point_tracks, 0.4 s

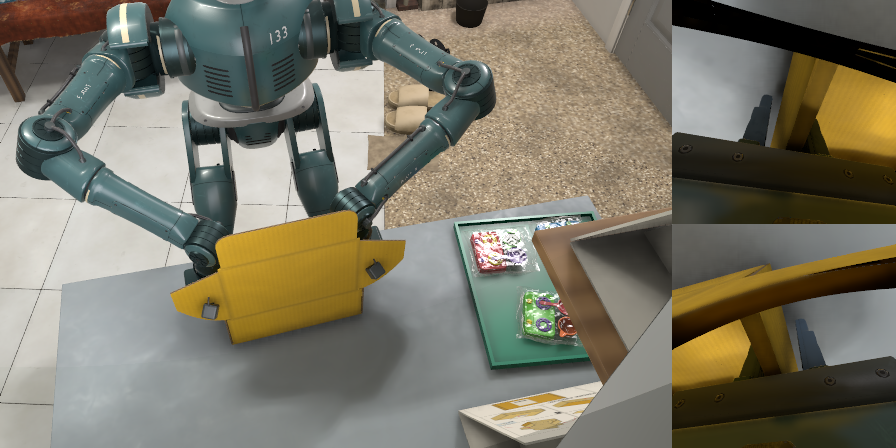R -209 161 1212, 1 62 79, -97 20 -15, 28. L 29 103 1252, 0 61 79, -97 21 -16, 28. Base. Camera 1824, -1 -62 -79
0: (215.2, 272.3, 1.118)
1: (237.6, 304.7, 1.216)
2: (212.7, 310.3, 1.209)
10: (350.9, 239.4, 1.157)
11: (338.0, 278.3, 1.248)
12: (361.6, 272.9, 1.256)
base: (0.000, 0.000, 0.000)

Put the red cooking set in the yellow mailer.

0: (214.1, 268.0, 1.110)
1: (236.7, 301.0, 1.208)
2: (211.6, 306.6, 1.201)
10: (351.1, 235.8, 1.149)
11: (338.0, 275.4, 1.240)
12: (361.8, 270.0, 1.248)
